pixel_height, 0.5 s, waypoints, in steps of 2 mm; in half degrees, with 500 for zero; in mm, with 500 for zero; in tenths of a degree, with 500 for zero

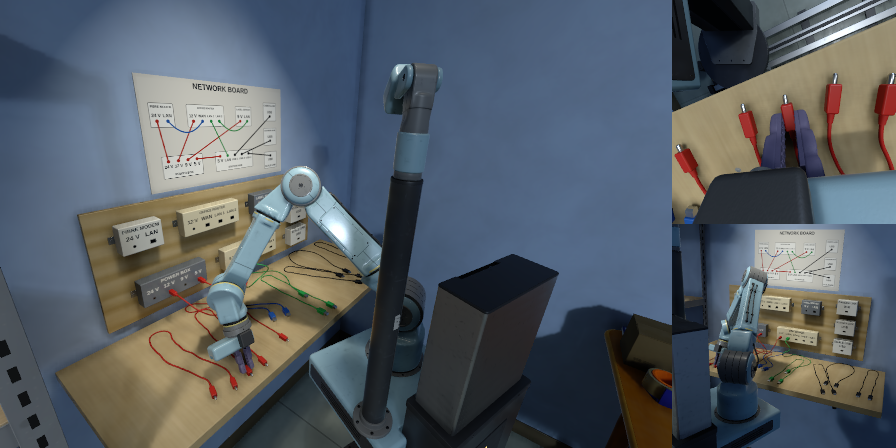R -189 628 601, 31 91 -29, -69 1 -72, 11. Base. Camera 1496, 2 36 93, 100 -6 0

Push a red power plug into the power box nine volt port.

R241342464500560500489 B500500500
